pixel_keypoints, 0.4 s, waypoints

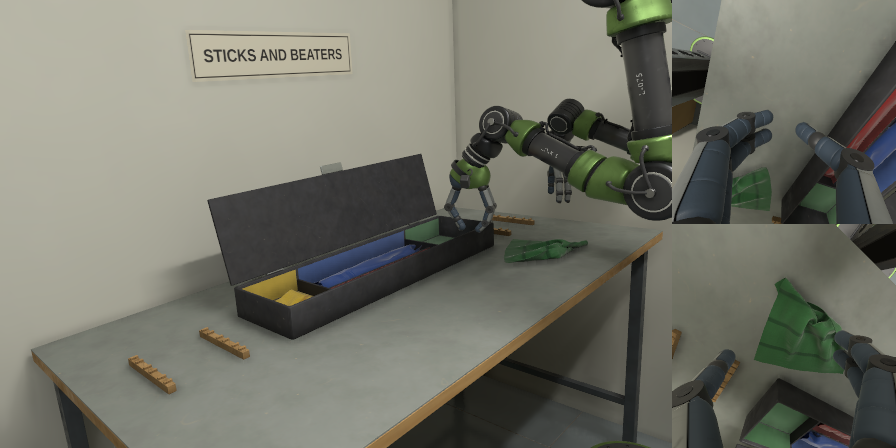R 646 -90 1563, 8 97 23, -11 24 -96, 110, tips 0 -64 146, 12 63 147, -12 63 147. L 313 0 1238, 8 97 24, -89 -4 45, 25, tips 0 22 146, 12 -20 147, -12 -20 147. Base. Camera 1295, -8 -97 -24

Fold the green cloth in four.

R714395508707452498720461519t500519500i500480500m500482500 L638426522628500523651501521t500500500i500499500m500500500 B500500500
